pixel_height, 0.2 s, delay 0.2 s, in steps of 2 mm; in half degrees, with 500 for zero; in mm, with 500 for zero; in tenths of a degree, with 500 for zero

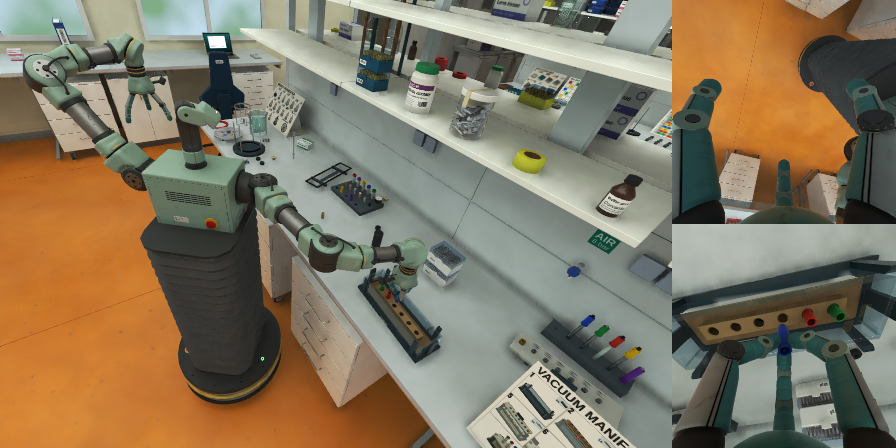R 330 887 686, 7 100 7, 18 -8 98, 10, tips 0 -13 146, 12 6 146, -11 7 145. L -703 537 1225, 0 100 0, 100 0 -8, 142, tips 0 82 147, 71 -41 147, -71 -41 147. Base. Camera 1903, 7 64 76, 99 -11 0

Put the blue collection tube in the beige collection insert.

R398294505499500503490t500509496i489494494m510494494 L148114683 B500500500
